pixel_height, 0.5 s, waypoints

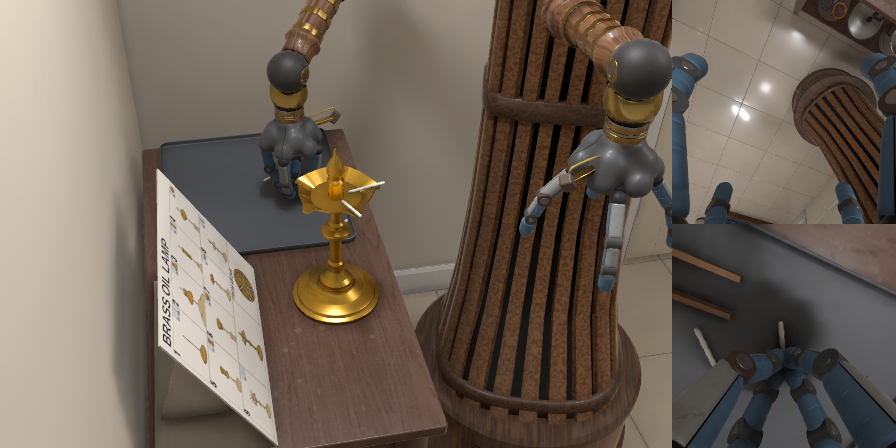R -98 1106 1468, -1 100 0, -22 0 -98, 0, tips 0 -8 180, 9 -1 179, 0 10 180, -10 2 180. L 403 845 1007, 0 100 0, -99 0 15, 195, tips 0 110 179, 110 0 179, 0 -110 179, -110 0 179. Base. Camera 1134, 0 63 77, 100 0 0

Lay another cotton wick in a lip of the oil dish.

R308156139500478500500t500512493i483501490m501482489r517499489 L599231289 B500500500
